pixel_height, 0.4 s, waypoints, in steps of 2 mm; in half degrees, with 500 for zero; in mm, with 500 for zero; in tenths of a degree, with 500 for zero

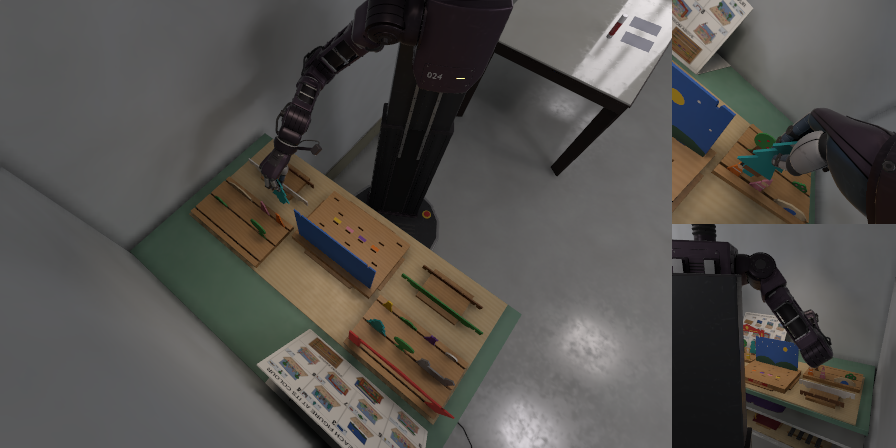R -167 875 532, -7 99 -8, -64 -11 -76, 0, tips 12 32 104, 20 44 106, 5 45 106, -9 35 47, -18 36 43. Base. Camera 1953, 0 90 43, 100 0 0

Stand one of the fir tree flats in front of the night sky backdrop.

R315198526497500502500t502513495i498493497m500493497r500500500l500500500 B500500500
